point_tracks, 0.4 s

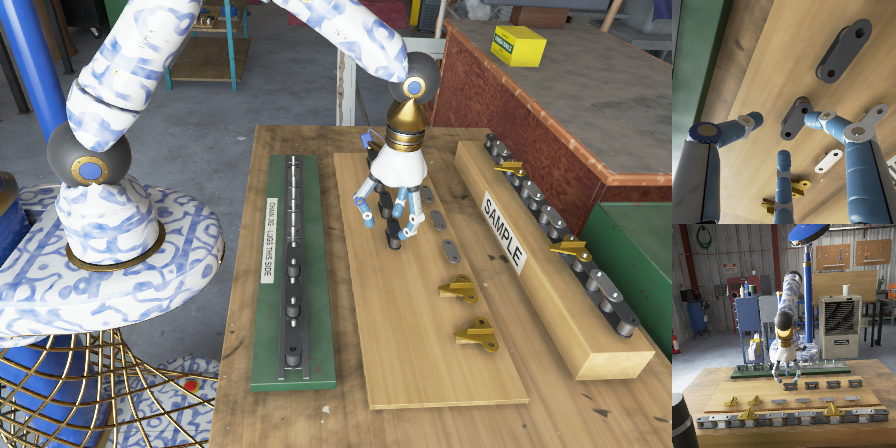R 96 -6 799, -6 80 60, 100 1 9, 55, tips 0 -35 147, 31 18 146, -31 18 147. Base. Camera 533, 5 -80 -60
0: (399.6, 159.2, 0.728)
1: (368.5, 219.1, 0.796)
2: (410.3, 219.7, 0.803)
3: (0.000, -0.035, 0.147)
4: (0.031, 0.018, 0.146)
5: (-0.031, 0.018, 0.147)
base: (0.000, 0.000, 0.000)

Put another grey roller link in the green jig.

0: (409.5, 160.0, 0.740)
1: (378.6, 219.0, 0.809)
2: (419.9, 219.2, 0.815)
3: (0.000, -0.036, 0.147)
5: (-0.031, 0.018, 0.146)
